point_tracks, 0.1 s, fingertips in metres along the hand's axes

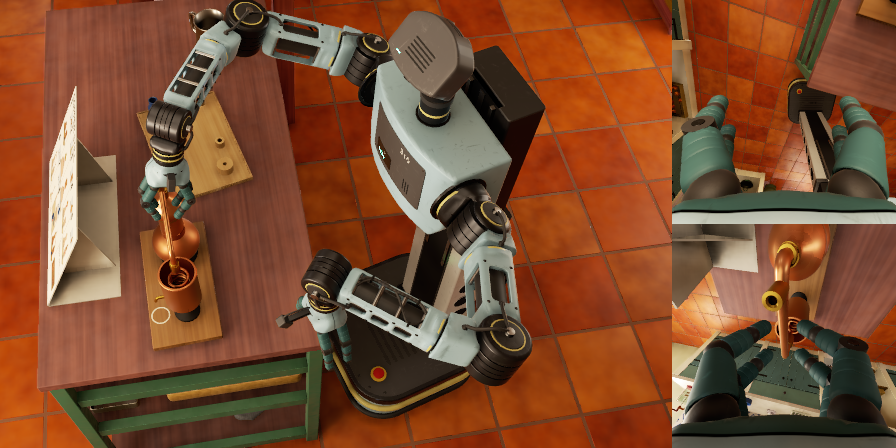R -348 -33 1600, -17 71 68, 94 -9 33, 25, tips 18 -20 131, 19 21 131, -19 20 131, -19 -21 131. L -24 201 1471, -4 53 85, -43 -78 46, 112, tips 19 66 131, 19 -66 131, -19 -66 131, -19 66 131. Base. Camera 2445, 4 -53 -85
0: (166.9, 162.0, 1.518)
1: (154.2, 207.7, 1.592)
2: (176.6, 205.8, 1.607)
3 thumb: (0.018, -0.020, 0.131)
4 index: (0.019, 0.021, 0.131)
5 middle: (-0.019, 0.020, 0.131)
6 ring: (-0.019, -0.021, 0.131)
10: (324.1, 301.6, 1.369)
11: (308.1, 300.8, 1.501)
12: (337.4, 359.6, 1.440)
13 thumb: (0.019, 0.066, 0.131)
14 index: (0.019, -0.066, 0.131)
15 middle: (-0.019, -0.066, 0.131)
16 ring: (-0.019, 0.066, 0.131)
base: (0.000, 0.000, 0.000)

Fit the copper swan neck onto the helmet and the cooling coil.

0: (164.8, 166.4, 1.504)
1: (155.8, 212.0, 1.582)
2: (175.3, 209.8, 1.594)
3 thumb: (0.018, -0.015, 0.131)
4 index: (0.019, 0.017, 0.131)
5 middle: (-0.019, 0.015, 0.131)
6 ring: (-0.019, -0.017, 0.131)
10: (324.0, 301.7, 1.369)
11: (308.1, 300.9, 1.501)
12: (337.4, 359.6, 1.441)
